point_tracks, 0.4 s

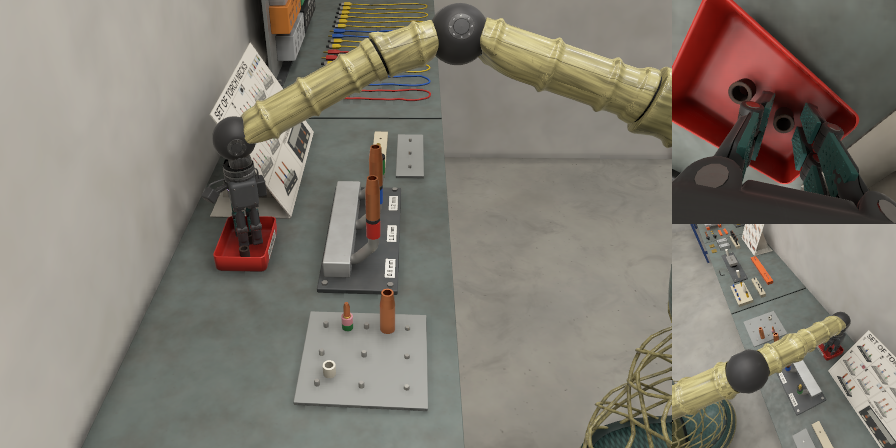R -191 19 1464, 4 82 57, -29 -54 79, 33. Base. Camera 879, -5 -82 -58
0: (240.4, 184.9, 1.395)
1: (249.6, 238.3, 1.443)
2: (245.0, 225.1, 1.485)
base: (0.000, 0.000, 0.000)

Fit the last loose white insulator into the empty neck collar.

0: (236.5, 159.3, 1.359)
1: (246.2, 215.4, 1.406)
2: (241.3, 201.7, 1.450)
